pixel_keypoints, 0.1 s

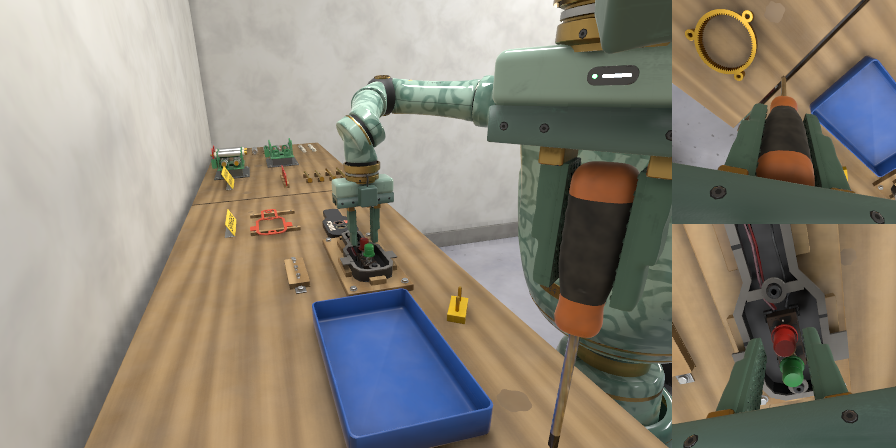R 56 26 779, 5 94 35, 97 -13 19, 32. L 144 28 222, 5 93 36, -68 -23 69, 29. Base. Camera 375, -5 -93 -35

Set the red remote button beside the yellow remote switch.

R525434502 L794227499729562456769578547 B500500500
